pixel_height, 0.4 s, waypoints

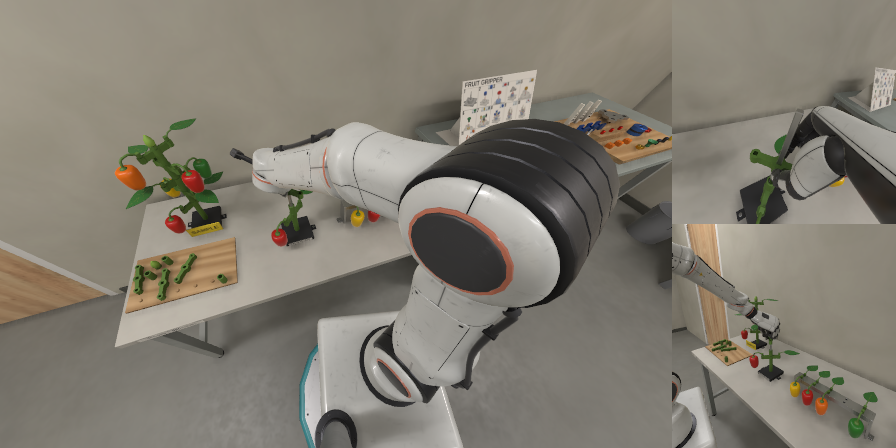R -161 537 557, -29 93 21, 46 -5 88, 10, tips 21 45 176, 22 88 178, 10 64 89, -15 61 79, -31 59 72. Base. Camera 801, 0 80 60, 100 0 0

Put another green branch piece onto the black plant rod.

R290199207500500500490t501512497i502488497m500500500r500501500l501500500 B500500500
